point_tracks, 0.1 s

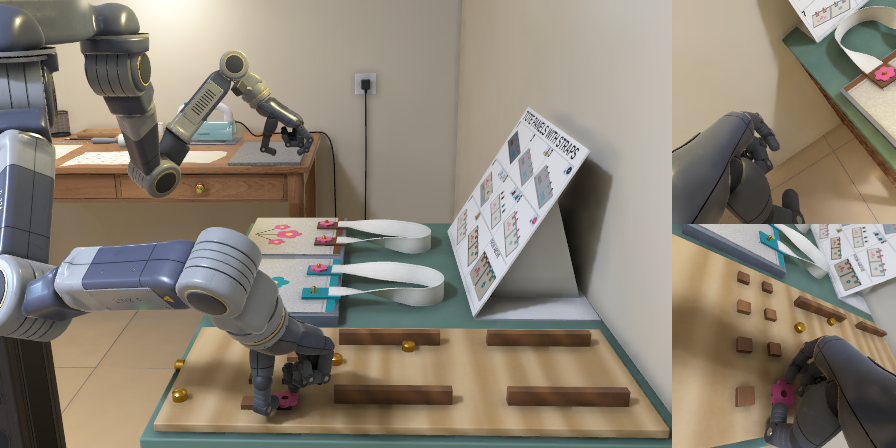R -59 211 833, 2 95 30, 54 -26 80, 15, tips 18 25 107, 18 66 108, 6 44 69, -10 40 61, -21 39 55. L -114 -155 1628, 2 95 30, -100 0 6, 30, tips 16 -16 107, 16 -78 108, 6 -44 74, -10 -40 66, -21 -39 60. Base. Camera 473, -1 -95 -30
0: (281.3, 308.7, 0.797)
1: (276.5, 408.6, 0.820)
2: (294.0, 395.0, 0.847)
3: (0.018, 0.025, 0.107)
4: (0.018, 0.066, 0.108)
5: (0.006, 0.044, 0.069)
6: (-0.010, 0.040, 0.061)
7: (-0.021, 0.039, 0.055)
10: (283.7, 103.7, 1.592)
11: (275.2, 155.9, 1.630)
12: (296.6, 155.8, 1.627)
13: (0.016, -0.016, 0.107)
14: (0.016, -0.078, 0.108)
15: (0.006, -0.044, 0.074)
16: (-0.010, -0.040, 0.066)
17: (-0.021, -0.039, 0.060)
base: (0.000, 0.000, 0.000)

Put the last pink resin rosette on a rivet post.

0: (281.5, 306.7, 0.797)
1: (277.6, 405.9, 0.821)
2: (293.2, 393.7, 0.845)
3: (0.018, 0.028, 0.105)
4: (0.018, 0.063, 0.107)
5: (0.006, 0.044, 0.067)
6: (-0.010, 0.041, 0.060)
7: (-0.021, 0.040, 0.055)
10: (283.8, 103.7, 1.592)
11: (275.1, 155.9, 1.629)
12: (296.7, 155.8, 1.627)
13: (0.016, -0.015, 0.107)
